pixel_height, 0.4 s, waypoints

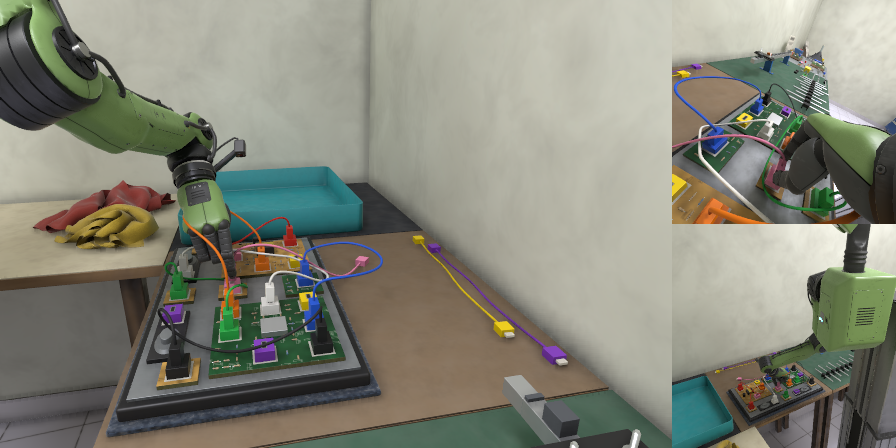R -167 283 634, 19 98 2, 24 -2 -97, 5, tips 15 33 124, 16 61 125, 7 45 63, -10 43 56. Base. Camera 359, 0 32 95, 100 1 0

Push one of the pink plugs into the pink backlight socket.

R229267074496507500495t504539480i507464480m500500499r500500499 B500500500
